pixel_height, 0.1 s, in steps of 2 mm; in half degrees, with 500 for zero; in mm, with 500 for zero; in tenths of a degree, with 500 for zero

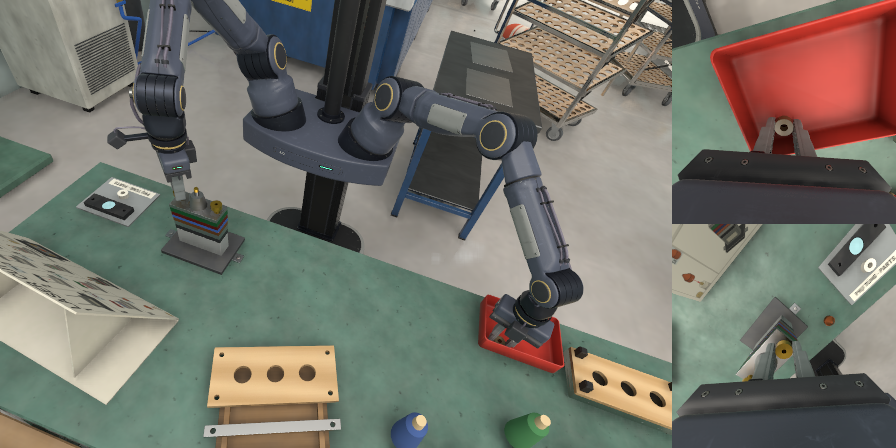R -252 603 616, -1 100 0, -48 0 88, 24. L 504 759 398, 0 100 0, 81 0 -59, 25. Base. Camera 1576, 11 73 68, 99 -16 0

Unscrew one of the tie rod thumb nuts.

R177188488501443499476 L499340408500500500475 B500500500
